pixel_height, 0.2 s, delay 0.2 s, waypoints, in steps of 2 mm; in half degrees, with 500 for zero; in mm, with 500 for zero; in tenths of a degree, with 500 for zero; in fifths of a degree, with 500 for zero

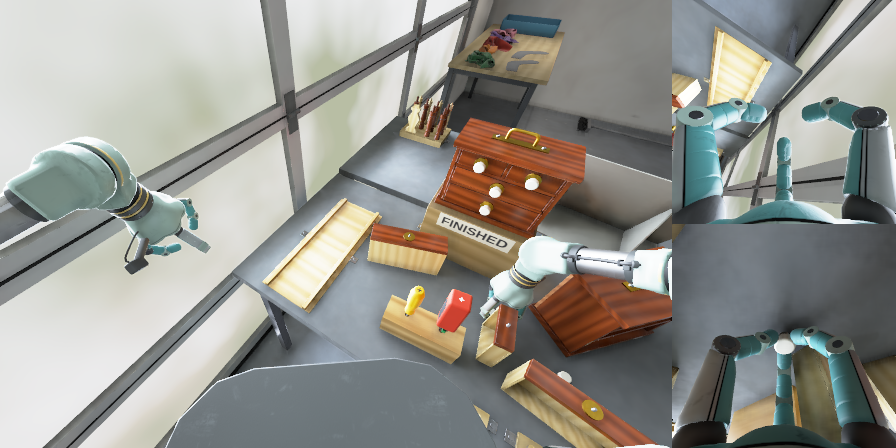R 427 706 327, -7 99 -8, -13 -9 -99, 17, tips 0 -15 145, 14 9 145, -15 9 145. L -301 441 360, 12 95 29, -85 25 -46, 43, tips 0 30 132, 26 -14 132, -25 -15 132. Base. Head -4 47. Camera 1507, 0 73 68, 100 0 0

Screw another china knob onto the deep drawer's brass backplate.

R494307410500500500503t500526483i467481472m533481472 L191240533500500500499t500500500i500500500m500500500 B500500500 E496500
